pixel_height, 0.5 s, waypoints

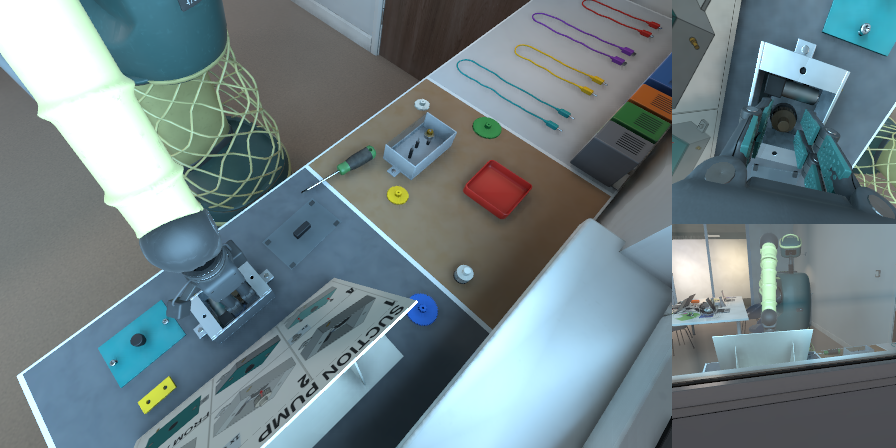R -190 596 174, 0 100 0, -69 0 72, 40. Camera 645, -1 89 46, 100 1 0

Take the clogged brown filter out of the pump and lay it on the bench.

R233290049500500500460
